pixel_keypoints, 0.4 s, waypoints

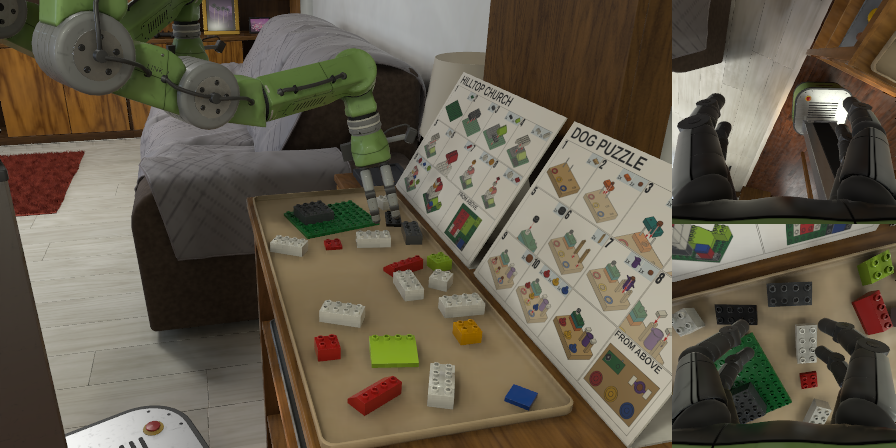R 90 -36 1197, 24 90 37, 2 37 -93, 76, tips 19 -46 146, 18 46 146, -18 46 147, -18 -46 147. L -332 -281 1454, 0 91 41, 56 34 -75, 126, tips 18 74 147, 18 -74 147, -18 -74 147, -18 74 147. Base. Camera 523, 0 -91 -41

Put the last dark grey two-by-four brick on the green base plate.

R560403497577471501585502498t500501500i500500500m500500500r500501500 L353240500370328500346310500 B500500500
